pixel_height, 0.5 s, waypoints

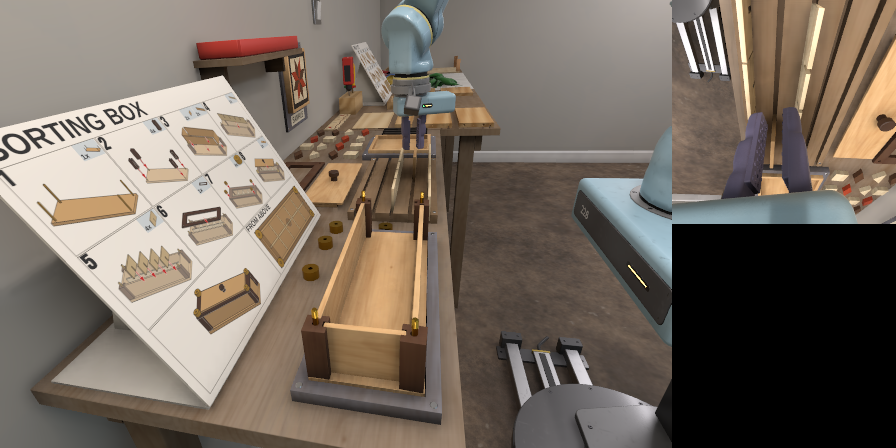R 127 193 698, 0 100 0, -100 0 -8, 15. Base. Camera 297, -3 46 89, 100 7 0

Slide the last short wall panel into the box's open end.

R411133093500533500500
